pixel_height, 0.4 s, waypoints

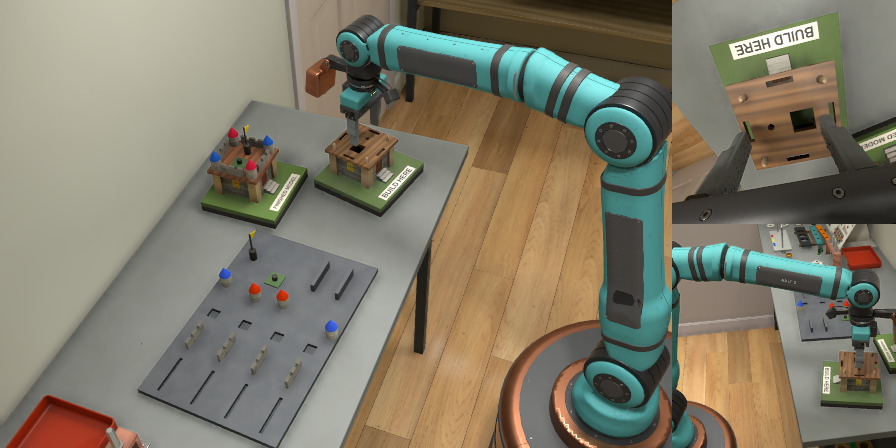R 14 1080 1355, 0 100 0, -58 0 -82, 72. Camera 1214, -3 71 70, 100 4 0

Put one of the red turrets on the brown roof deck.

R333175135500492500468
